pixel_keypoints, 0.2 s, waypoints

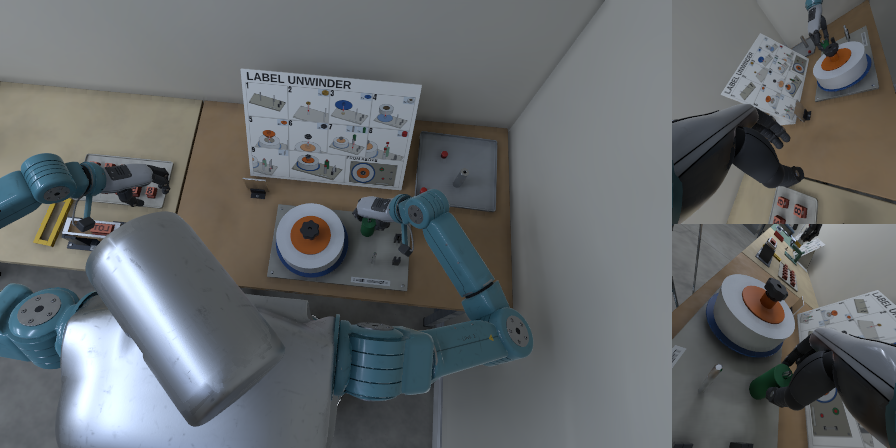R 83 -4 1055, -2 32 95, -88 -45 14, 20, tips 15 23 124, 15 70 126, 6 45 63. L -412 -65 943, -1 32 95, -81 56 -19, 43, tips 15 -18 124, 21 -76 126, 4 -75 126. Base. Camera 1077, 0 -32 -95

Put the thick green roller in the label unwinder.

R539465479542497481525485482t500497500i500502500m500500500 L291421500304466501327445499t500500500i500501500m500500500 B500500500
